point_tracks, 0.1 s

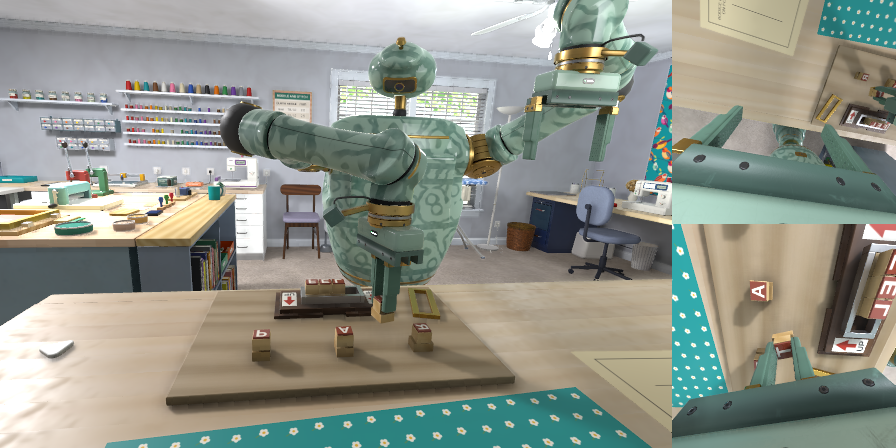R 73 116 530, -4 98 21, -41 -21 89, 21. L 373 -116 563, -3 97 23, -99 0 -12, 110. Base. Camera 301, 3 -98 -22
0: (388.0, 222.3, 0.504)
1: (390.0, 304.0, 0.511)
2: (375.9, 293.4, 0.548)
10: (576.6, 73.6, 0.536)
11: (526.0, 151.1, 0.556)
12: (598.8, 153.2, 0.571)
base: (0.000, 0.000, 0.000)

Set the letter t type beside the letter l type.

0: (370.8, 199.6, 0.550)
1: (369.1, 272.7, 0.567)
2: (364.8, 268.6, 0.586)
10: (576.2, 73.5, 0.537)
11: (525.7, 151.0, 0.556)
12: (598.4, 153.0, 0.571)
